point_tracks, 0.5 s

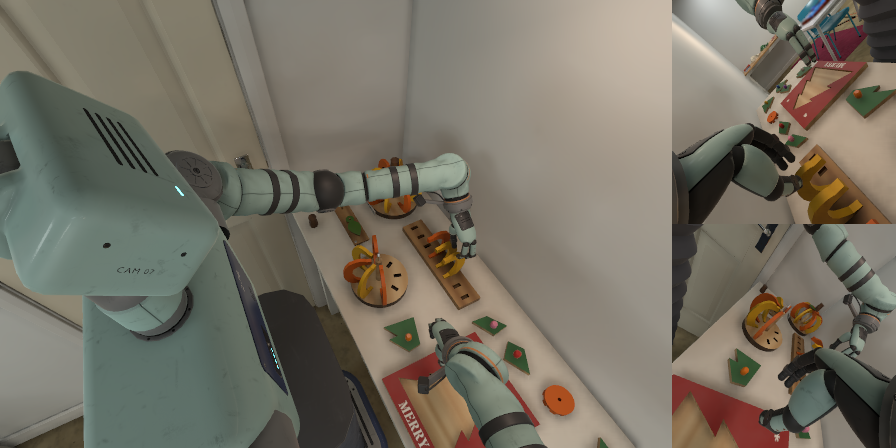R 213 258 762, 9 59 80, -7 -80 60, 42, tips 13 12 105, 18 66 105, 3 67 105. L 300 63 900, 10 59 80, -40 -71 57, 16, tips 13 -25 104, 20 -53 105, 5 -54 105. Base. Camera 936, -10 -59 -80
0: (445.5, 325.4, 0.667)
1: (440.7, 361.9, 0.744)
2: (433.6, 332.2, 0.781)
3: (0.013, 0.012, 0.105)
4: (0.018, 0.066, 0.105)
5: (0.003, 0.067, 0.105)
10: (466.5, 219.5, 0.804)
11: (452.8, 243.1, 0.911)
12: (461.6, 254.2, 0.890)
13: (0.013, -0.025, 0.104)
14: (0.020, -0.053, 0.105)
15: (0.005, -0.054, 0.105)
base: (0.000, 0.000, 0.000)

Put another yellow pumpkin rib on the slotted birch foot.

0: (445.7, 325.6, 0.666)
1: (440.8, 362.1, 0.744)
2: (433.7, 332.3, 0.781)
10: (464.3, 225.8, 0.821)
11: (451.8, 249.1, 0.926)
12: (459.0, 258.3, 0.909)
13: (0.013, -0.029, 0.104)
14: (0.020, -0.050, 0.105)
15: (0.005, -0.050, 0.105)
